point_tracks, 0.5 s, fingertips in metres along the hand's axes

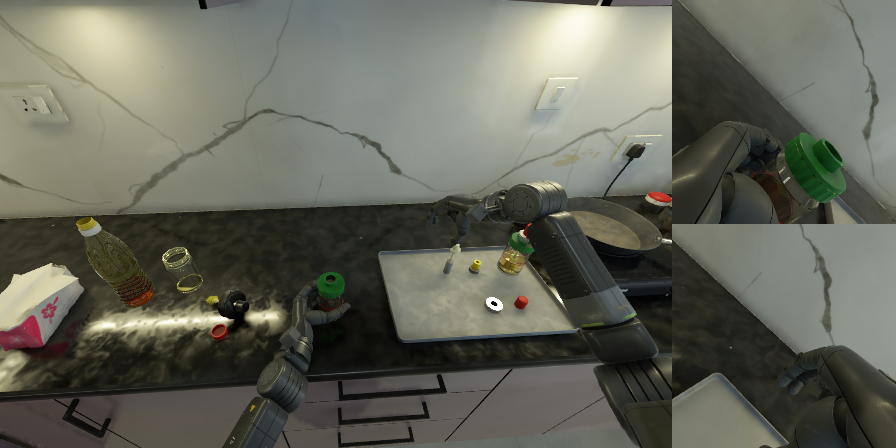R 257 18 682, -17 67 73, -36 -73 58, 60, tips 15 10 125, 24 85 126, 7 85 126, -10 40 66, -21 39 60. L -7 169 671, 78 -30 55, 62 50 -61, 71, tips 15 -4 124, 21 -90 126, 4 -90 125, -13 -90 122, -27 -90 109. Base. Head -3 40. Camera 624, 0 -77 -64
0: (466.4, 193.6, 0.594)
1: (451.0, 242.9, 0.658)
2: (431.8, 218.4, 0.705)
3 thumb: (0.015, 0.010, 0.125)
4 index: (0.024, 0.085, 0.126)
5 middle: (0.007, 0.085, 0.126)
6 ring: (-0.010, 0.040, 0.066)
7 little: (-0.021, 0.039, 0.060)
10: (288.1, 318.1, 0.605)
11: (344.1, 306.8, 0.643)
12: (320.9, 281.9, 0.698)
13 thumb: (0.015, -0.004, 0.124)
14 index: (0.021, -0.090, 0.126)
15 middle: (0.004, -0.090, 0.125)
16 ring: (-0.013, -0.090, 0.122)
17 little: (-0.027, -0.090, 0.109)
base: (0.000, 0.000, 0.000)
head: (-0.052, 0.697)

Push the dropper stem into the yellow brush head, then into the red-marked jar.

0: (492.6, 199.5, 0.592)
1: (476.5, 245.4, 0.666)
2: (455.9, 220.1, 0.708)
4 index: (0.024, 0.084, 0.126)
10: (288.1, 318.2, 0.605)
11: (344.0, 306.9, 0.643)
12: (320.8, 282.0, 0.698)
16 ring: (-0.013, -0.091, 0.122)
17 little: (-0.028, -0.091, 0.109)
head: (-0.050, 0.695)
